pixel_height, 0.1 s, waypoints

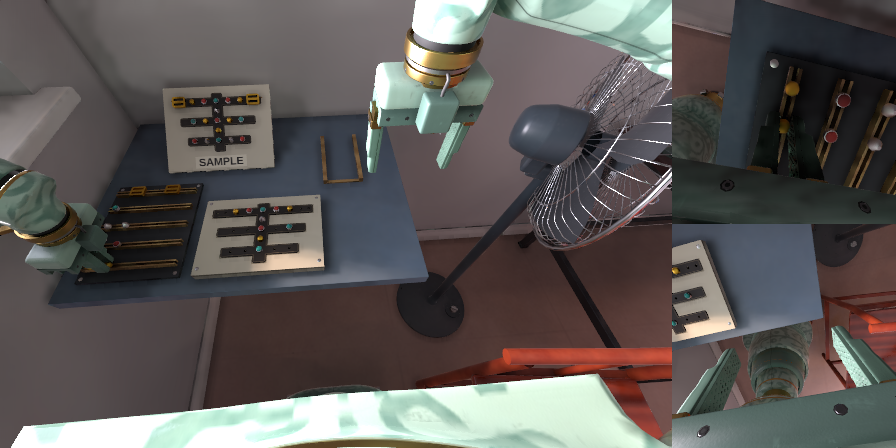R 101 263 282, 0 100 0, 100 0 8, 90. L -454 480 229, -13 99 0, -8 -1 100, 10. Base. Camera 505, 0 83 55, 100 0 0

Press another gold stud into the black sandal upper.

R407159241499499500500 L099260034500500500490 B500500500
